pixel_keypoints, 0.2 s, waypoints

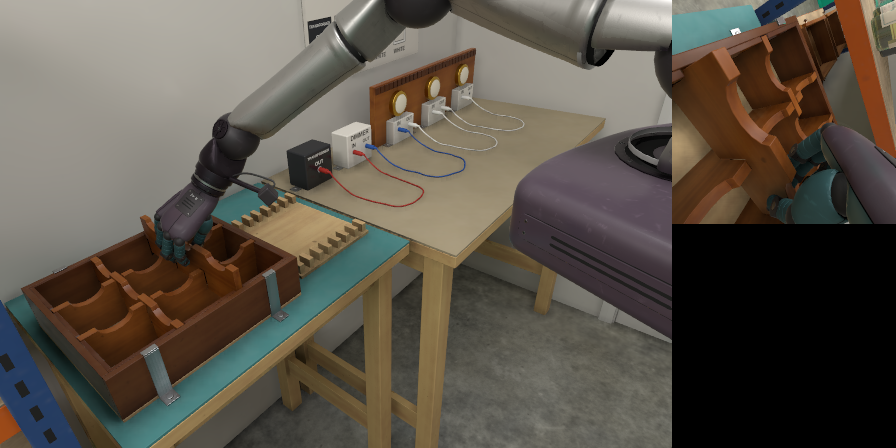R -265 55 838, -25 63 74, -57 52 -64, 8, tips 15 33 124, 21 57 126, 5 55 126, -12 53 122, -28 52 109. Camera 549, -6 -86 -51

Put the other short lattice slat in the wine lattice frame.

R354487506357545502349555508t499511497i500494498m500498499r500498499l500500500
